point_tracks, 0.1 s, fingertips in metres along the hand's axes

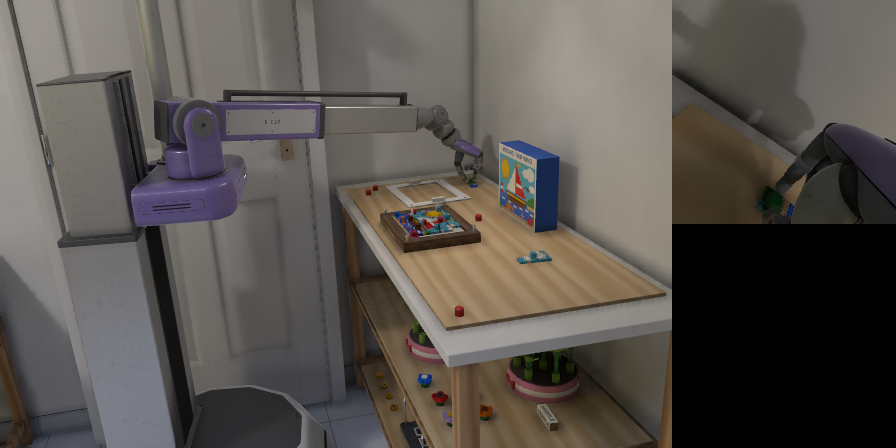R 432 -154 2020, 8 94 33, 100 -8 0, 4, tips 15 31 122, 16 63 122, 7 36 87, -9 31 78, -18 32 70. Base. Camera 582, -8 -94 -33
0: (468.6, 138.5, 1.981)
1: (465.2, 175.5, 2.020)
2: (472.6, 174.9, 2.020)
3 thumb: (0.015, 0.031, 0.122)
4 index: (0.016, 0.063, 0.122)
5 middle: (0.007, 0.036, 0.087)
6 ring: (-0.009, 0.031, 0.078)
7 little: (-0.018, 0.032, 0.070)
base: (0.000, 0.000, 0.000)

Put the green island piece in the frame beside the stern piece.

0: (468.5, 139.8, 1.983)
1: (465.4, 176.8, 2.022)
2: (472.1, 176.2, 2.023)
3 thumb: (0.015, 0.034, 0.122)
4 index: (0.016, 0.064, 0.122)
5 middle: (0.007, 0.036, 0.086)
7 little: (-0.018, 0.032, 0.071)
